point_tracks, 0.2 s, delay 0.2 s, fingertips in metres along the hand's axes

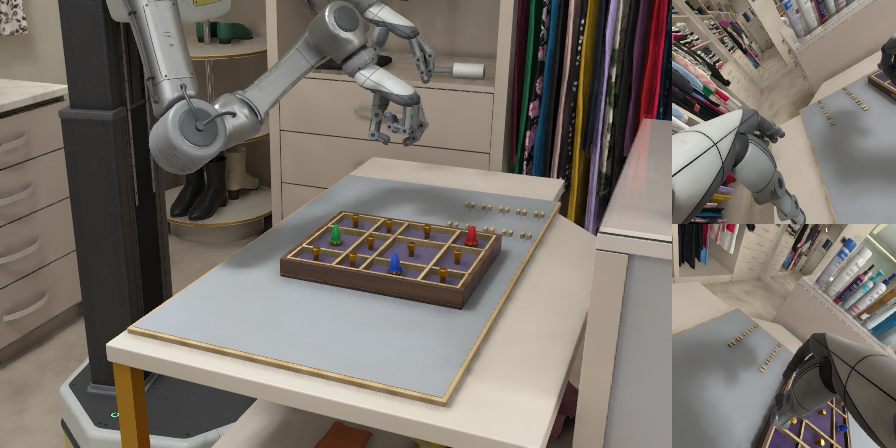R 109 -146 1509, 0 93 36, 95 11 -30, 11, tips 17 31 122, 18 70 124, 7 47 80, -11 44 71. L 125 -309 1725, 0 94 35, -98 -7 19, 104, tips 9 10 133, 25 -112 135, 6 -113 135, -11 -113 131. Base. Camera 563, 0 -94 -35
0: (396.5, 76.9, 1.467)
1: (386.7, 142.1, 1.514)
2: (403.4, 143.5, 1.504)
3 thumb: (0.017, 0.031, 0.122)
4 index: (0.018, 0.070, 0.124)
5 middle: (0.007, 0.047, 0.080)
6 ring: (-0.011, 0.044, 0.071)
10: (396.8, 15.0, 1.682)
11: (365.8, 73.0, 1.736)
12: (425.0, 75.3, 1.713)
13 thumb: (0.009, 0.010, 0.133)
14 index: (0.025, -0.112, 0.135)
15 middle: (0.006, -0.113, 0.135)
16 ring: (-0.011, -0.113, 0.131)
base: (0.000, 0.000, 0.000)

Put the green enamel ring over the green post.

done
